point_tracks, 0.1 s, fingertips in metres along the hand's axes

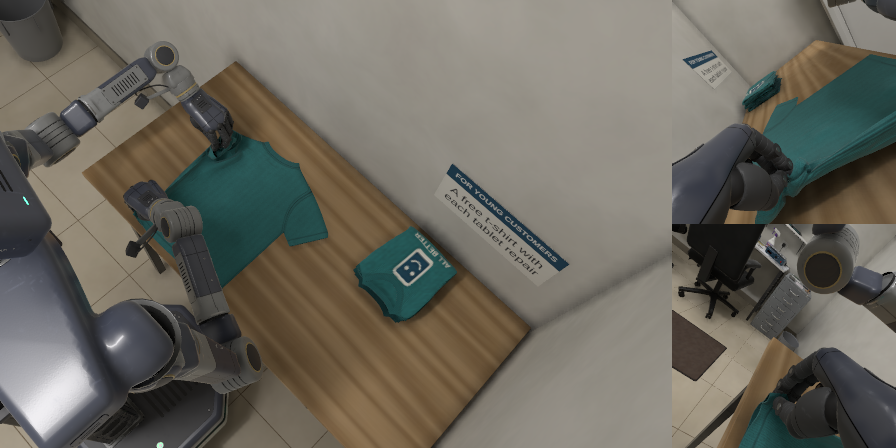R -454 -30 1397, -27 21 94, -67 -74 -2, 0, tips 18 49 120, 23 58 126, 5 53 124, -13 49 122, -27 51 109. L -297 -195 1469, 10 56 83, -77 -49 42, 0, tips 14 -57 117, 23 -51 124, 3 -57 125, -13 -51 122, -28 -53 109. Base. Camera 2163, 10 -38 -92
0: (138.0, 197.0, 1.284)
1: (143.1, 213.2, 1.397)
2: (137.3, 206.8, 1.396)
3 thumb: (0.018, 0.049, 0.120)
4 index: (0.023, 0.058, 0.126)
5 middle: (0.005, 0.053, 0.124)
6 ring: (-0.013, 0.049, 0.122)
7 little: (-0.027, 0.051, 0.109)
10: (200.1, 108.5, 1.370)
11: (211.2, 141.7, 1.473)
12: (216.8, 145.2, 1.465)
13 thumb: (0.014, -0.057, 0.117)
14 index: (0.023, -0.051, 0.124)
15 middle: (0.003, -0.057, 0.125)
16 ring: (-0.013, -0.051, 0.122)
17 little: (-0.028, -0.053, 0.109)
base: (0.000, 0.000, 0.000)

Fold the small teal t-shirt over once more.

0: (133.1, 194.8, 1.287)
1: (139.2, 211.5, 1.400)
2: (133.4, 205.2, 1.400)
3 thumb: (0.020, 0.075, 0.104)
4 index: (0.019, 0.034, 0.115)
5 middle: (0.005, 0.044, 0.120)
6 ring: (-0.012, 0.050, 0.121)
10: (195.8, 107.7, 1.377)
11: (207.5, 140.9, 1.480)
12: (212.9, 144.4, 1.471)
13 thumb: (0.019, -0.075, 0.105)
14 index: (0.019, -0.035, 0.116)
15 middle: (0.004, -0.046, 0.120)
